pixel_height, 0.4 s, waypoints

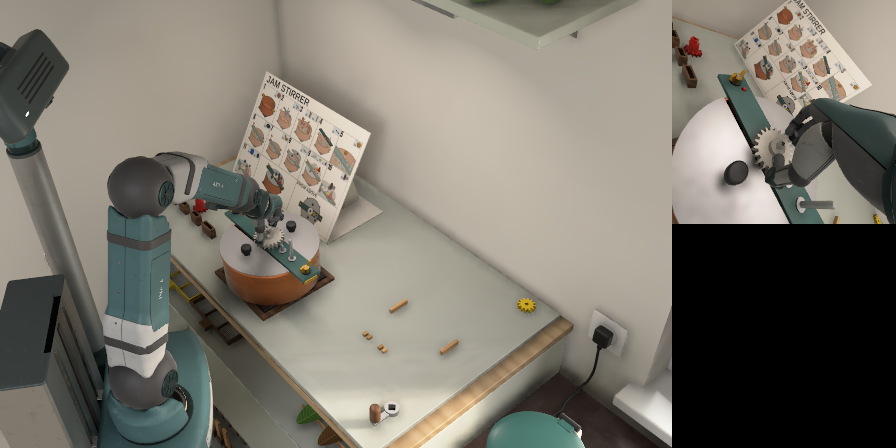R -193 1120 1323, -1 100 3, 39 -2 92, 22, tips 16 22 107, 17 73 108, 6 43 73. Base. Camera 1270, -2 64 77, 100 4 0

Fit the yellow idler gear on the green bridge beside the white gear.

R268227164500500500501t500500500i500500499m500500501 B500500500
